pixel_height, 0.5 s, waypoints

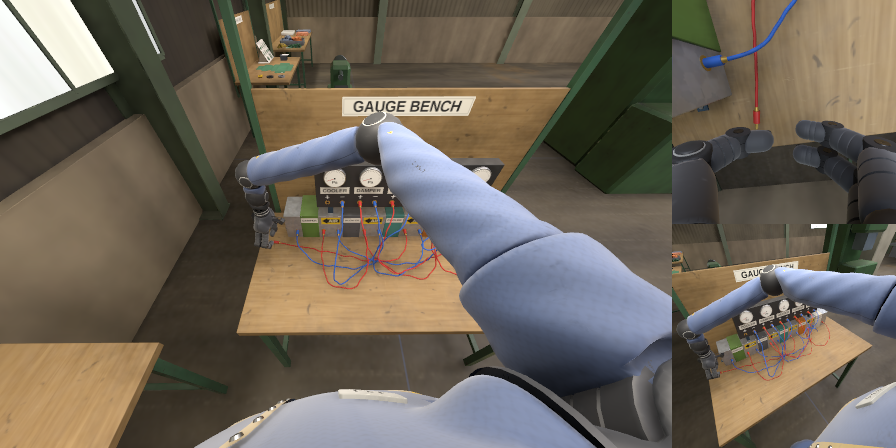R -292 780 626, -4 100 5, -22 4 -97, 22, tips 0 -23 158, 15 22 160, -15 22 160. Base. Camera 888, 0 74 68, 100 0 0

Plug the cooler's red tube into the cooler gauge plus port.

R276239036501499501500t500500500i500501500m500500500 B500500500
